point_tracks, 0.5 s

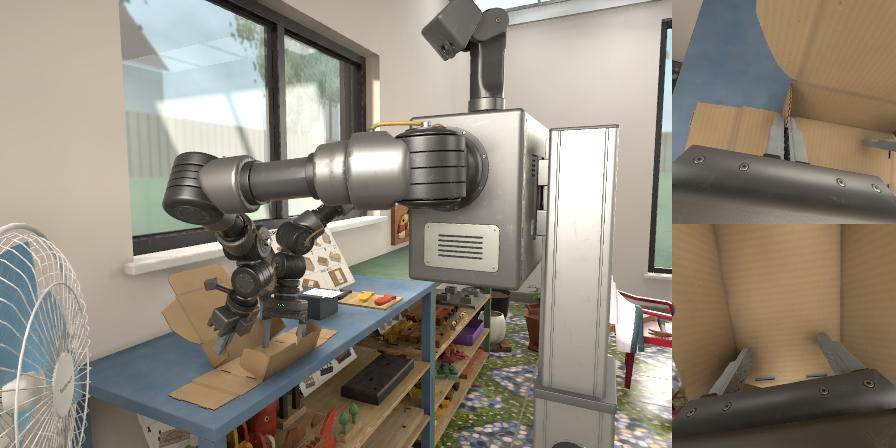R -140 319 1178, -6 99 -9, -93 -2 37, 90. L -270 290 1050, -43 83 35, 51 -9 86, 3. Base. Camera 447, -1 -100 -10
0: (284.9, 298.3, 1.189)
1: (300.4, 347.0, 1.157)
2: (263.3, 341.8, 1.198)
10: (237.6, 307.3, 1.008)
11: (223.1, 345.2, 1.060)
12: (215.8, 348.4, 1.040)
base: (0.000, 0.000, 0.000)

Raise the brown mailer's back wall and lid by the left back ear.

0: (285.1, 302.2, 1.192)
1: (300.2, 351.1, 1.159)
2: (263.8, 345.3, 1.204)
10: (244.7, 320.1, 1.003)
11: (230.5, 357.9, 1.055)
12: (223.2, 361.4, 1.035)
base: (0.000, 0.000, -0.001)
